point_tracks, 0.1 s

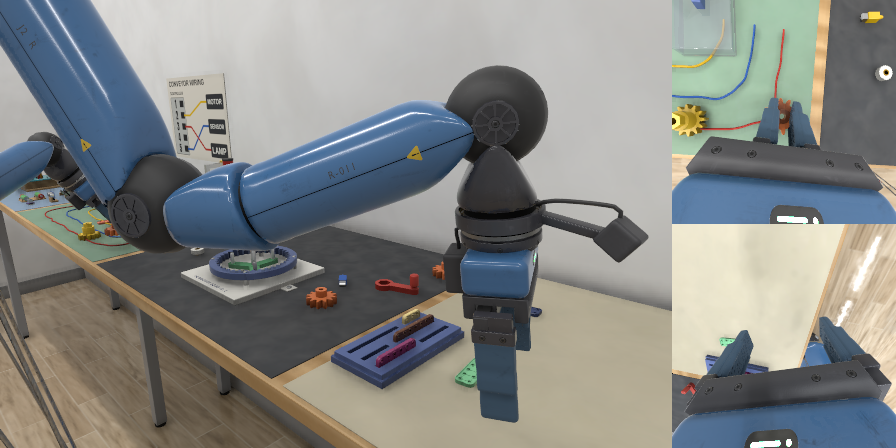R 154 129 444, 15 94 30, -43 33 -84, 94. L -538 -11 1215, 46 69 56, 64 19 -75, 18. Base. Camera 360, -4 -96 -26
0: (500.0, 241.8, 0.409)
1: (514.3, 333.5, 0.492)
2: (497.2, 407.4, 0.396)
10: (79.2, 182.5, 1.148)
11: (118.2, 219.9, 1.201)
12: (113.4, 217.1, 1.229)
base: (0.000, 0.000, 0.000)

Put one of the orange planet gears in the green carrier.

0: (500.2, 242.0, 0.409)
1: (514.5, 333.7, 0.492)
2: (497.4, 407.7, 0.396)
10: (86.5, 170.9, 1.131)
11: (125.0, 208.9, 1.187)
12: (122.9, 207.5, 1.202)
